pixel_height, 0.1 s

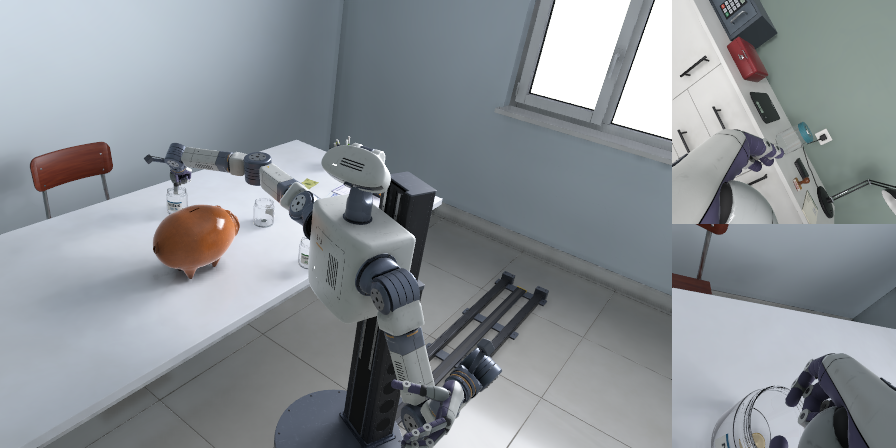R -525 1028 2010, 0 100 0, -14 0 99, 17, tips 17 24 106, 17 69 108, 6 43 71, -10 41 62, -22 40 55. L 210 819 769, -99 -3 -14, -13 -19 97, 96, tips 15 12 123, 21 -106 124, 4 -106 125, -13 -107 122, -28 -104 102. Base. Camera 1119, 5 48 87, 100 -10 0

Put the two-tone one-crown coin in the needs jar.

R176189096500500500511t498489504i498513505m500500503r500500502l501498503 B500500500
